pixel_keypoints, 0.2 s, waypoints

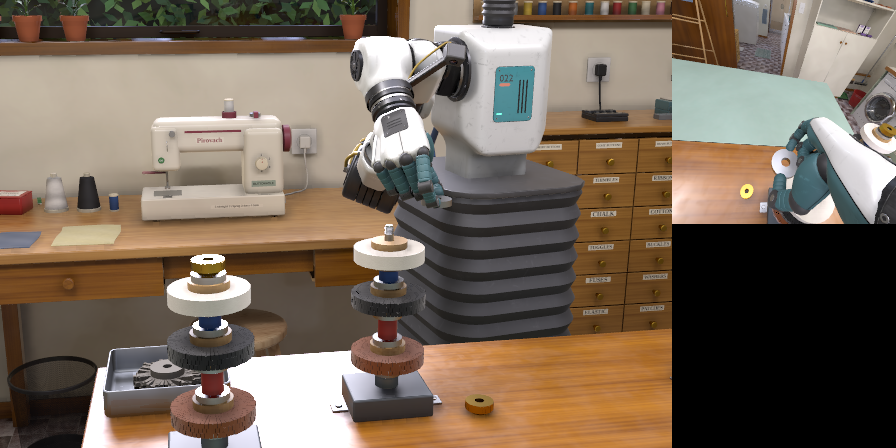R 133 -23 1138, 40 90 16, -17 25 -95, 21, tips 17 23 107, 17 72 107, 6 45 62, -10 43 56, -22 42 51. Base. Camera 551, 0 -97 -25

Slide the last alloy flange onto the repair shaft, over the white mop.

R532349504569473498567480511t501511496i502488495m500499501r500500500l500500500 B500500500
